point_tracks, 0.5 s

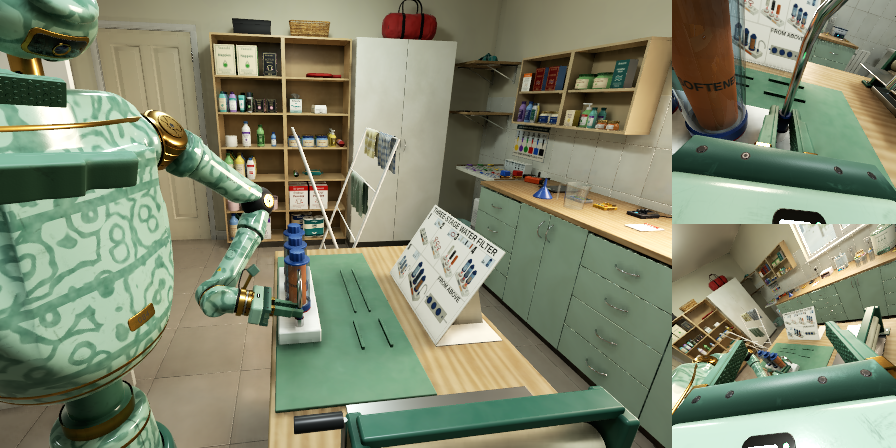R -174 -65 238, 62 -18 76, 70 55 -45, 110. L -99 223 915, 95 21 24, 17 33 -93, 16. Base. Camera 608, 2 -94 -33
0: (-269.4, 115.8, 0.146)
1: (42.2, 88.1, 0.267)
2: (116.4, 172.8, 0.209)
10: (250.0, 302.2, 0.886)
11: (297.2, 313.4, 0.898)
12: (296.3, 305.5, 0.932)
base: (0.000, 0.000, 0.000)

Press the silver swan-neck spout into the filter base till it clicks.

0: (-265.6, 115.5, 0.147)
1: (43.8, 88.1, 0.267)
2: (118.1, 172.6, 0.209)
10: (250.2, 305.6, 0.890)
11: (296.9, 315.2, 0.910)
12: (296.3, 310.7, 0.929)
